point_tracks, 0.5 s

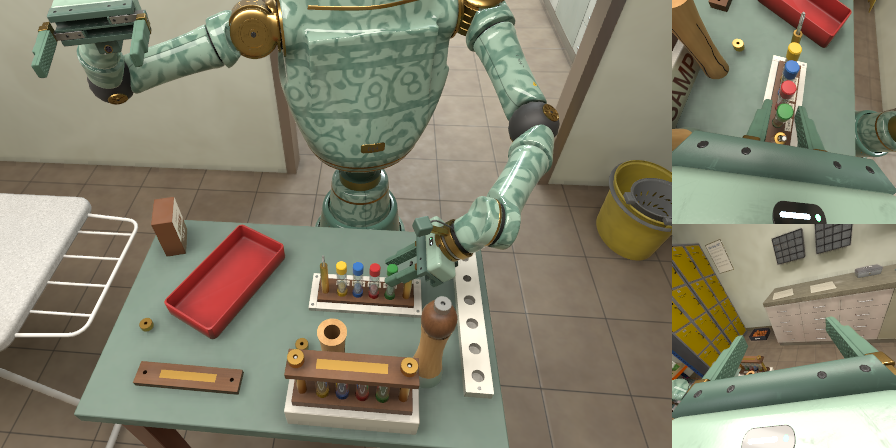R -318 -211 599, 16 81 -56, -99 14 -7, 110. L 106 87 865, -69 43 58, 10 -74 66, 33. Base. Camera 808, -3 -66 -75
0: (100.1, 7.9, 0.666)
1: (139.3, 53.5, 0.603)
2: (36.2, 65.5, 0.594)
10: (445.4, 244.1, 0.795)
11: (392.2, 258.6, 0.882)
12: (391.7, 281.7, 0.847)
base: (0.000, 0.000, 0.000)

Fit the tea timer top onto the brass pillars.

10: (451.5, 229.0, 0.764)
11: (395.8, 245.5, 0.852)
12: (395.5, 269.0, 0.817)
